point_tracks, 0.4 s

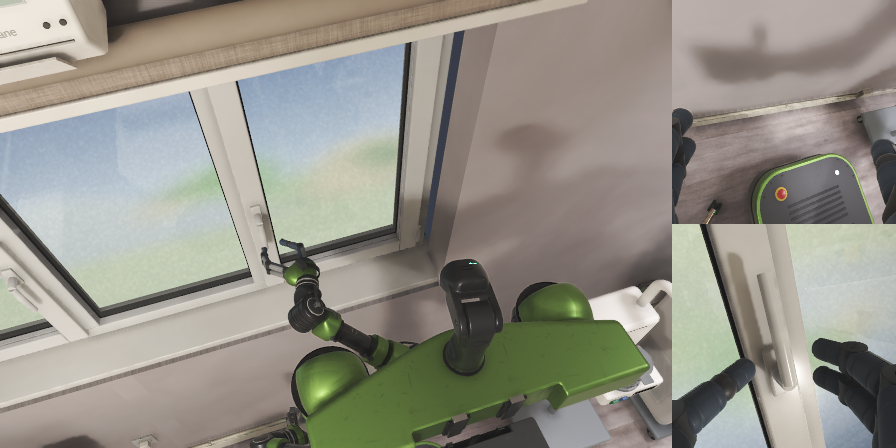R -167 68 1435, -67 -53 52, -74 48 -46, 42, tips 0 -30 145, 12 29 146, -12 29 146. L -81 634 1712, 28 -8 96, 95 -13 -29, 126, tips 0 75 145, 12 -74 147, -12 -74 147. Camera 2551, -5 -60 -80
0: (301.8, 273.2, 1.372)
1: (283.0, 242.2, 1.449)
2: (265.0, 253.6, 1.420)
3: (0.000, -0.030, 0.145)
4: (0.012, 0.029, 0.146)
5: (-0.012, 0.029, 0.146)
10: (297.5, 433.4, 1.597)
11: (331.3, 415.7, 1.691)
12: (289.6, 416.9, 1.733)
13: (0.000, 0.075, 0.145)
14: (0.012, -0.074, 0.147)
15: (-0.012, -0.074, 0.147)

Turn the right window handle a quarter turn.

0: (300.8, 276.4, 1.393)
1: (282.9, 246.7, 1.474)
2: (265.3, 258.7, 1.448)
10: (297.5, 433.4, 1.597)
11: (331.3, 415.7, 1.691)
12: (289.7, 416.9, 1.733)
